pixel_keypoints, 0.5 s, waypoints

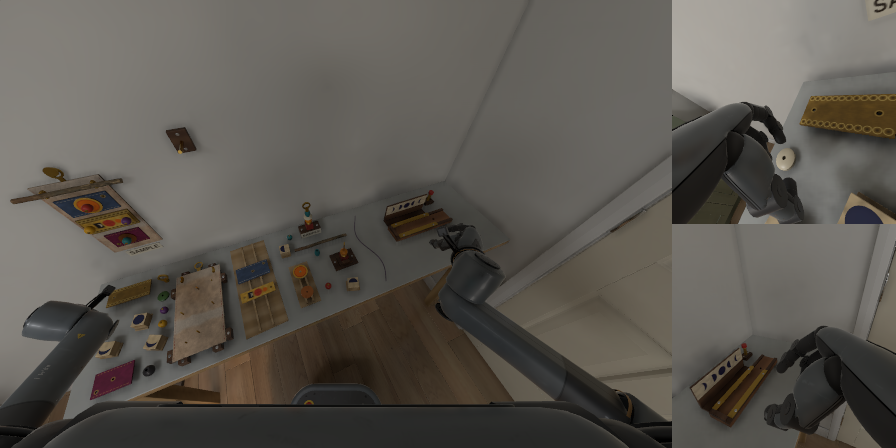R 295 37 617, -22 2 97, 87 -44 21, 26, tips 17 17 124, 26 75 125, 6 44 74, -13 40 66. L -683 290 655, 1 63 77, 95 24 -21, 28, tips 17 -16 107, 27 -77 109, 6 -44 75, -13 -40 67. Base. Head 0 50. Camera 730, 0 -64 -77

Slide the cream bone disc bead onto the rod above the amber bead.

R642522500598525499613512502t500500500i500500500m500500500r500500500 L227635537269657533261651530t500500500i500500499m500500500r500500500 B500500500 E501499
